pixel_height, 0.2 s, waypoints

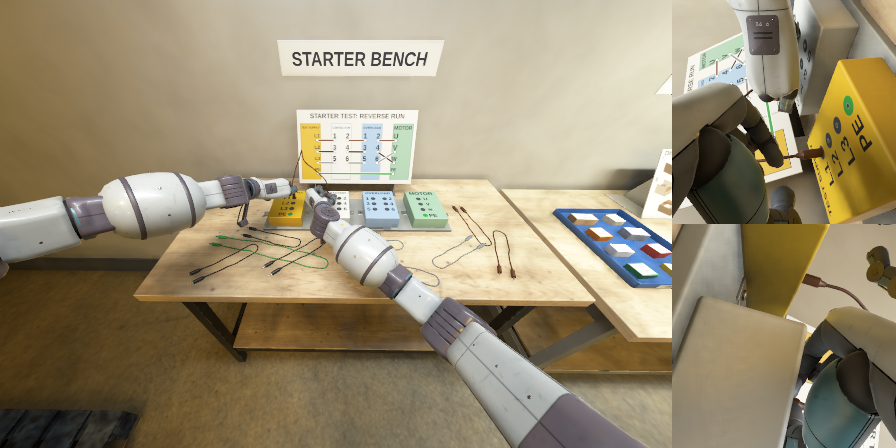R -31 539 768, 48 26 84, -83 -16 53, 0, tips 20 46 133, 27 70 136, 9 55 79. L -218 493 723, -16 54 83, -97 6 -23, 11, tips 24 -36 133, 26 -81 135, 8 -54 93. Base. Head 0 43. Camera 623, 0 68 73, 100 0 0

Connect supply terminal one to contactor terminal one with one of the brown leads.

R328196067499500500501t508522488i505477484m500500500 L279189128500500500501t499500500i500500500m500500500 B500500500 E501500
